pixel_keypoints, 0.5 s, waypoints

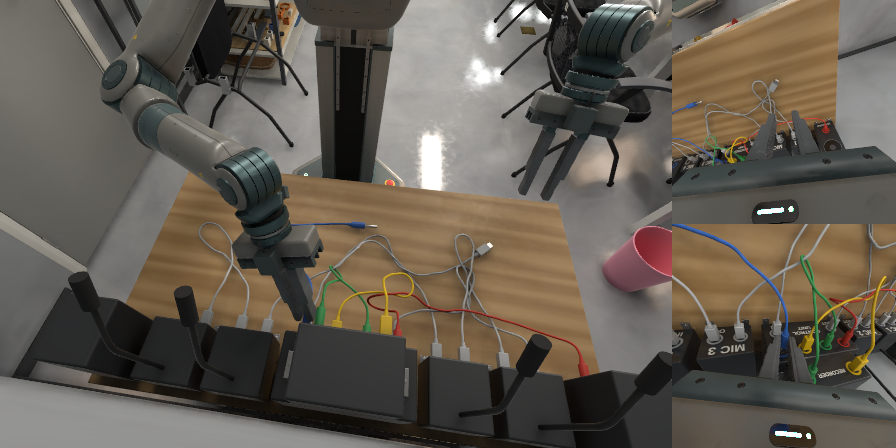R -55 154 588, 25 83 49, 93 -7 -36, 13. L 375 -64 630, -14 84 53, 95 26 -17, 30. Base. Camera 693, 0 -52 -85

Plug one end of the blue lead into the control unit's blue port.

R444562485460644479471645487 L729354499711454500683444500 B500500500
